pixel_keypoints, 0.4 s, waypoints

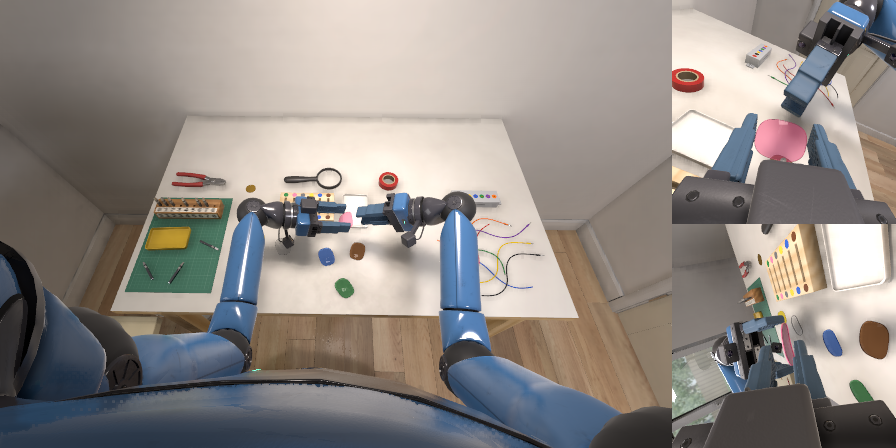R 71 -21 788, -86 5 51, 45 55 70, 22. L 18 -16 799, 96 4 27, 15 75 -64, 55. Camera 1598, 0 -52 -85

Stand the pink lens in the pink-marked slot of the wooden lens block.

R573481500524479500530493500 L460486501508504503504476497
